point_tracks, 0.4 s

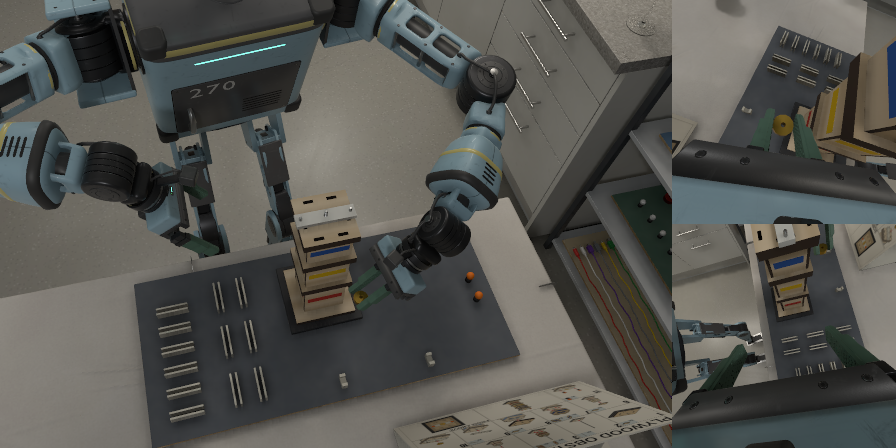R -228 -6 1058, 50 34 80, 26 82 -51, 110. L 46 138 1155, -70 60 40, -40 -79 47, 27. Base. Camera 1250, 7 -53 -84
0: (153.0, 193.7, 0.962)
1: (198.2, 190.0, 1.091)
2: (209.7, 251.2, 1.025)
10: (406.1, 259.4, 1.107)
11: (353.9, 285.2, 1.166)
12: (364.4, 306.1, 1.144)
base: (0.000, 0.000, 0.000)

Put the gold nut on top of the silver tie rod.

0: (153.0, 193.7, 0.962)
1: (198.2, 190.2, 1.091)
2: (209.7, 251.3, 1.025)
10: (419.2, 220.0, 1.041)
11: (368.9, 260.9, 1.089)
12: (375.1, 269.5, 1.080)
